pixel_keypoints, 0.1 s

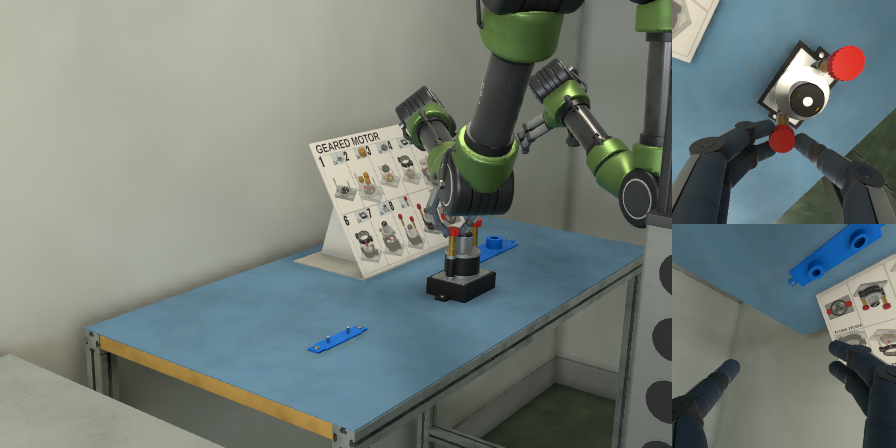R 454 -177 2074, -14 46 88, -97 12 -21, 89, tips 0 -54 145, 12 53 147, -12 53 147. L 227 9 1860, -1 96 27, 99 4 -11, 17, tips 0 18 144, 12 -18 146, -12 -14 145. Base. Camera 646, 1 -96 -27

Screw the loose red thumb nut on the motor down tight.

R729329500734372501685380500t500500500i500500500m500500500 L619414501627506501605505501t500500500i500500500m500499500 B500500500
